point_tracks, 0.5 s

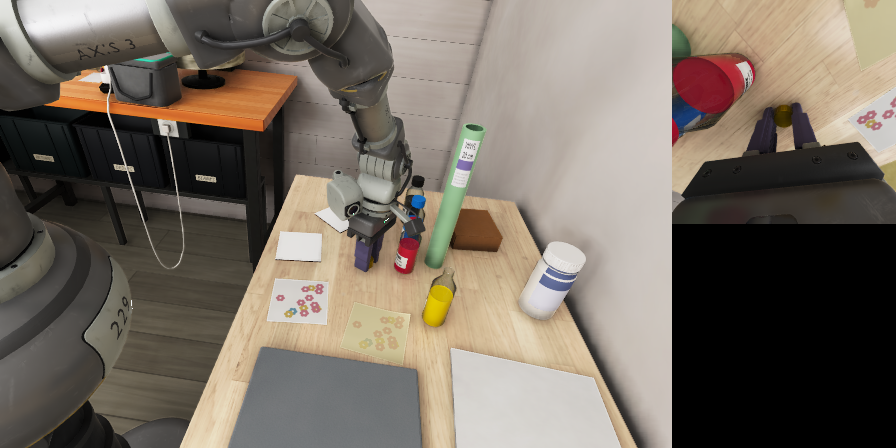R 61 70 747, -8 80 59, -60 44 -67, 25. Camera 1370, 8 -81 -59
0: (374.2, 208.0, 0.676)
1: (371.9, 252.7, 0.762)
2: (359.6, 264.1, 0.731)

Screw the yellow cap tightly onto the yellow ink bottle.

0: (384.2, 185.9, 0.608)
1: (376.9, 240.9, 0.685)
2: (371.1, 246.1, 0.672)
